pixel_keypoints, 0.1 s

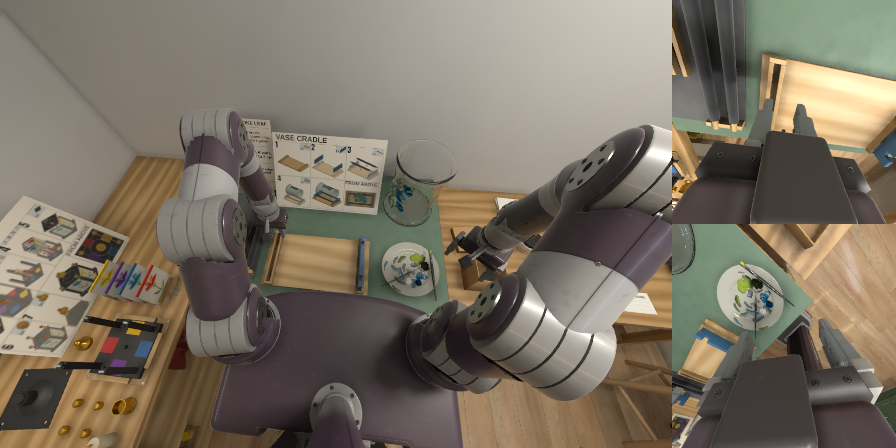R 352 105 681, 0 49 87, 70 62 -35, 94. L -204 30 879, 1 50 86, 99 9 -6, 32. Base. Head 6 60. Camera 895, 0 -50 -87

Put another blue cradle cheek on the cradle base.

R652528500610536500647578500 L417477509435506508418504508 E500500
